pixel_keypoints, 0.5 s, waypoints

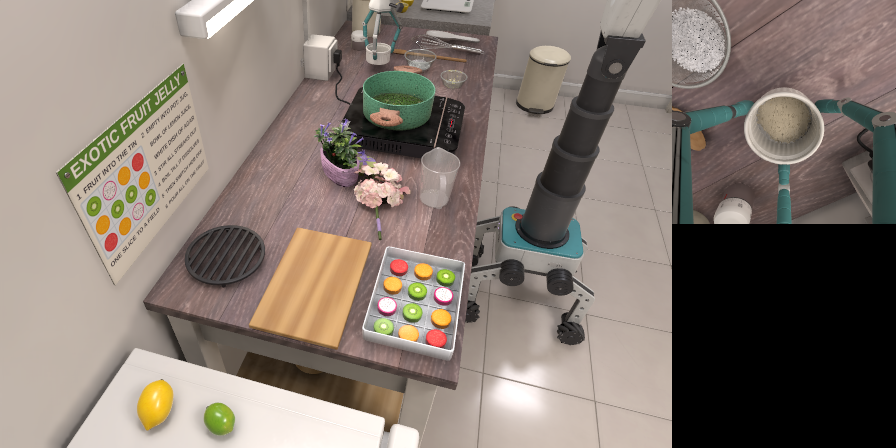R 153 -621 1709, 0 74 68, -97 15 -17, 82, tips 0 -47 199, 41 24 200, -41 24 199. Base. Camera 808, 0 -72 -69

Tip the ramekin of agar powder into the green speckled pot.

R549171425559229422534229420t500510499i488492498m512492498 B500500500
